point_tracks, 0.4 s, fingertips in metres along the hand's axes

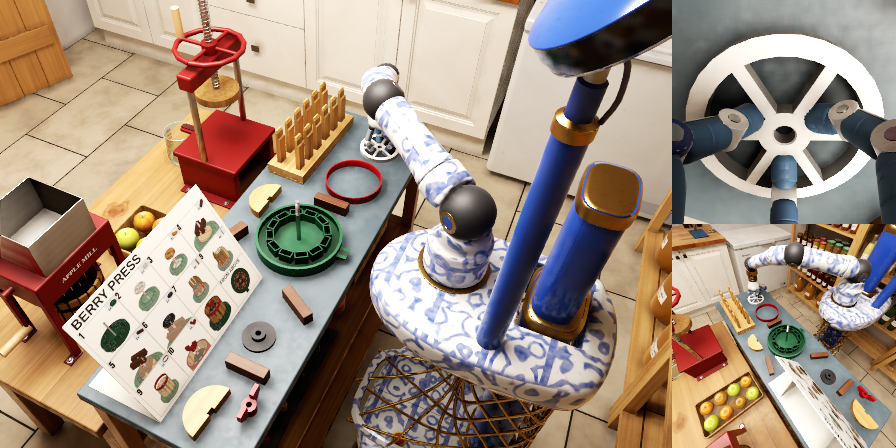R 138 -244 1781, -1 67 74, -90 -32 28, 30, tips 0 -23 146, 20 12 146, -20 12 146. Base. Camera 1164, 1 -67 -74
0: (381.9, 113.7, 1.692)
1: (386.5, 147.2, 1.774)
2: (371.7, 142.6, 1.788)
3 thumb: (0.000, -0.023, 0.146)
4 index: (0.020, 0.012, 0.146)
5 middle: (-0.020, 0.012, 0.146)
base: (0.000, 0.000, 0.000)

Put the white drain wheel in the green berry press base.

0: (381.6, 113.1, 1.689)
1: (383.8, 145.9, 1.773)
2: (374.0, 142.9, 1.782)
3 thumb: (0.000, -0.014, 0.143)
4 index: (0.010, 0.005, 0.142)
5 middle: (-0.010, 0.005, 0.142)
